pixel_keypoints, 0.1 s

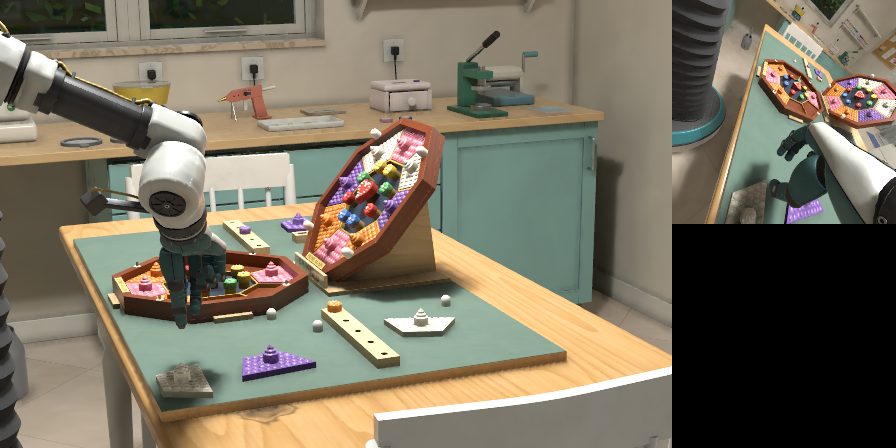R -199 115 1474, 2 97 24, 5 -24 97, 35, tips 15 22 125, 24 72 126, 6 72 125, -10 40 66, -21 39 59. Base. Camera 1331, -2 -97 -24

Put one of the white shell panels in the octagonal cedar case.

R341526470341671471351651469t500500500i500500500m500500500r500500500l500500500 B500500500
